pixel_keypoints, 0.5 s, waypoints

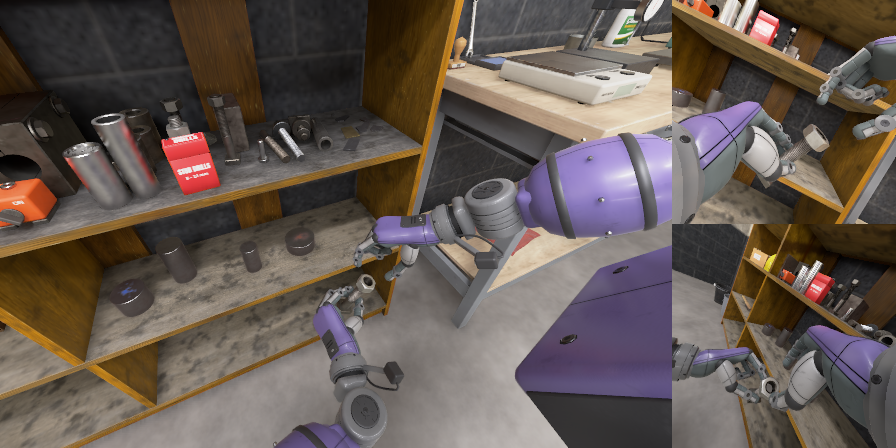R 72 83 513, -32 71 62, -91 -41 -1, 30, tips 15 16 124, 15 78 125, 6 43 74, -10 40 66. L 30 151 577, 37 -34 87, 81 58 -12, 13, tips 14 -26 124, 24 -54 126, 7 -55 126, -11 -44 55. Head -36 42. Camera 1084, 0 -74 -67

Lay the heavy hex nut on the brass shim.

R557522559542591553516576547t500501500i500500500m500500500r500500500 L491664499517610500510601498t505471490i497511495m498513493r500500500
